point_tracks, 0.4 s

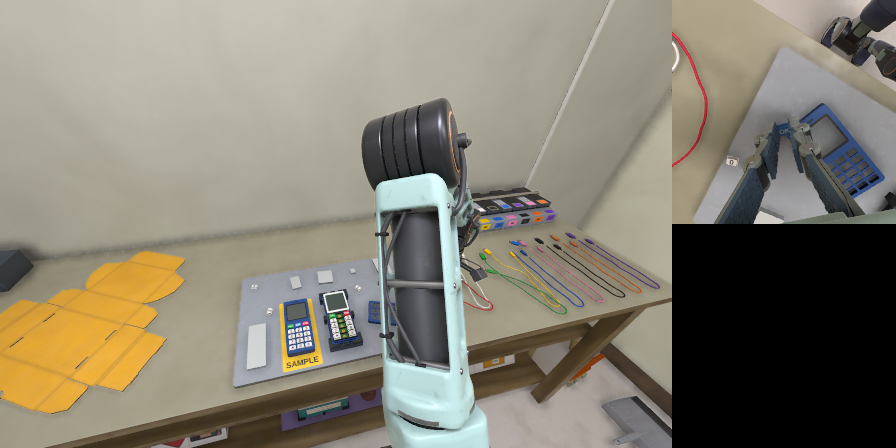R 272 217 738, 0 82 57, -54 48 -69, 15. Base. Camera 659, 0 -82 -57
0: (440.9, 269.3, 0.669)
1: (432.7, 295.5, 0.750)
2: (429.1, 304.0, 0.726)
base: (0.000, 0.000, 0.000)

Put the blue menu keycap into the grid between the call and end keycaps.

0: (412.2, 265.2, 0.650)
1: (403.0, 292.5, 0.731)
2: (406.9, 301.6, 0.706)
